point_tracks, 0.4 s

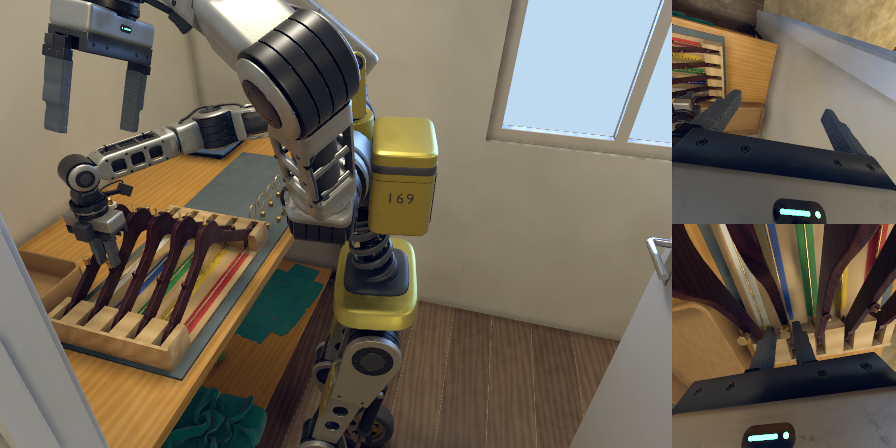R -490 76 1024, 0 83 56, 96 16 -24, 23. L -277 -119 550, -22 95 24, -21 19 -96, 110. Base. Camera 1166, 0 -83 -56
0: (91.4, 211.3, 0.957)
1: (98.7, 256.5, 1.029)
2: (115.7, 260.2, 1.019)
10: (107.0, 10.8, 0.522)
11: (51.9, 119.0, 0.488)
12: (131.0, 120.7, 0.613)
base: (0.000, 0.000, 0.000)

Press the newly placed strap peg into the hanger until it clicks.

0: (89.3, 204.9, 0.949)
1: (96.8, 250.9, 1.021)
2: (113.9, 254.5, 1.011)
10: (107.0, 10.7, 0.522)
11: (51.8, 118.8, 0.488)
12: (131.0, 120.6, 0.613)
